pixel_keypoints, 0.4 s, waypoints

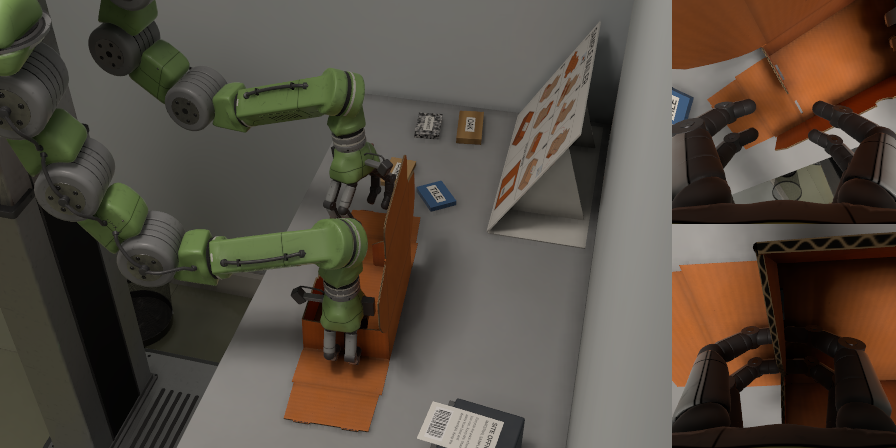R 22 223 1662, 8 76 64, 24 -64 73, 0, tips 19 -8 128, 18 7 131, -18 7 125, -18 -9 127. L 53 -19 1774, 19 82 54, -69 50 -52, 59, tips 18 37 138, 18 -38 138, -18 -38 138, -18 37 138. Base. Camera 1253, -4 -76 -65

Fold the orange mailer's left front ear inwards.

R507626509508704509511692509t499518487i500471474m500473483r500530481 L513391505500481512538471494t500500500i500500500m500500500r500500500
